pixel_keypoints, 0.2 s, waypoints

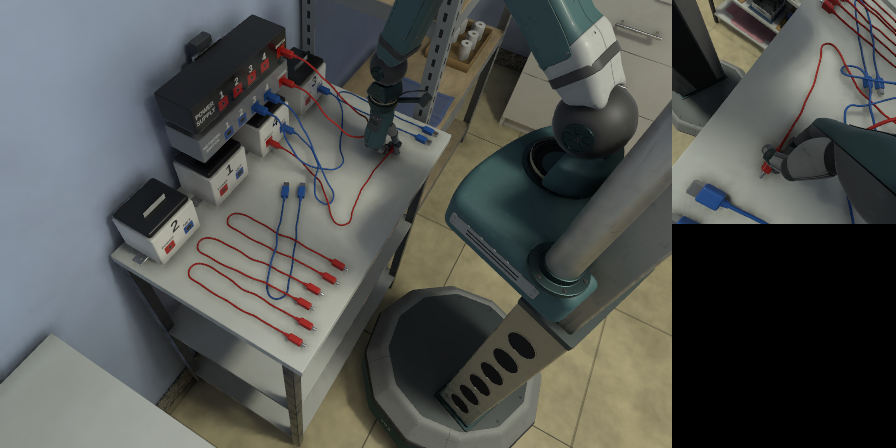R 129 -197 1151, 37 10 92, -57 81 14, 0, tips 46 55 114, 21 46 120, 5 40 64. Base. Camera 841, 5 -56 -82

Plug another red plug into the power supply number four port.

R537357501554373501549383501t480501502i500500500m500500500 B500500500
